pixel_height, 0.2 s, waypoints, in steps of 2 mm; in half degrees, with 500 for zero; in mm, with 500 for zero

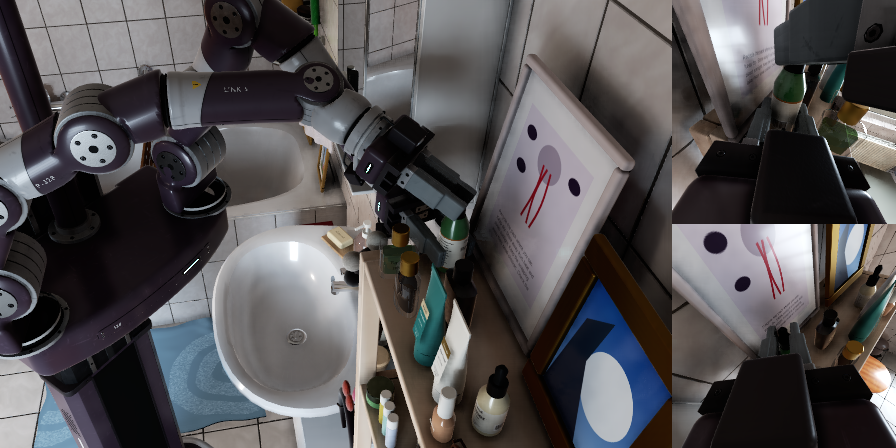R 149 491 605, 78 38 -50, -53 0 -85, 19. L 150 570 604, 44 9 -89, -90 0 -44, 35. Camera 2066, 0 66 75, 100 0 0

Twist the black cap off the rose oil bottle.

R459201787500479501490 L451247748500500500485
